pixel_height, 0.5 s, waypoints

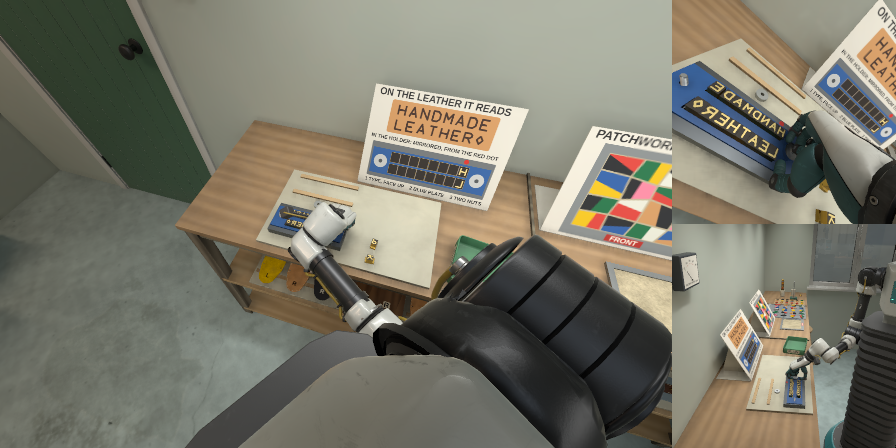R -6 706 467, 0 100 0, 29 0 96, 18, tips 18 25 106, 17 70 108, 6 44 74, -10 40 66, -21 39 60. Base. Head -38 55. Camera 739, 0 82 57, 100 0 0

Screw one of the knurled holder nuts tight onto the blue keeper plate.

R342233031500498500501t499500500i499500501m500500500r500500499l500500500 B500500500
